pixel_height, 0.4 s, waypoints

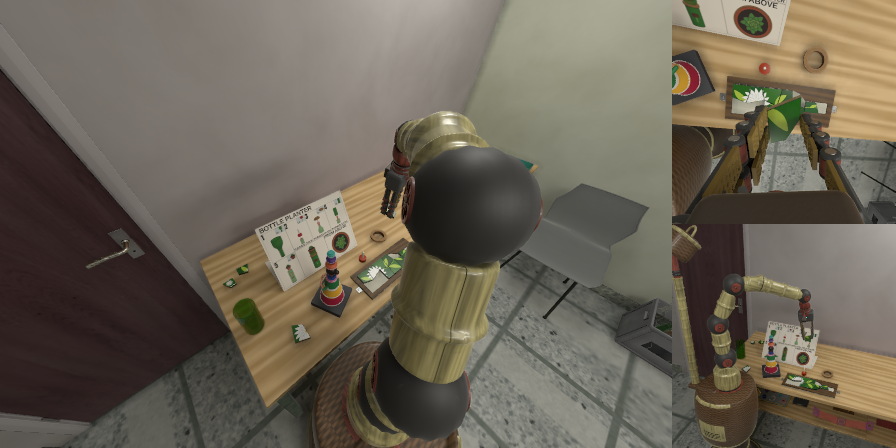R 196 515 606, 2 98 17, 64 -14 75, 37. Base. Camera 888, 0 70 71, 100 0 0

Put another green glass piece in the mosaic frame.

R402214280498444487495 B500500500
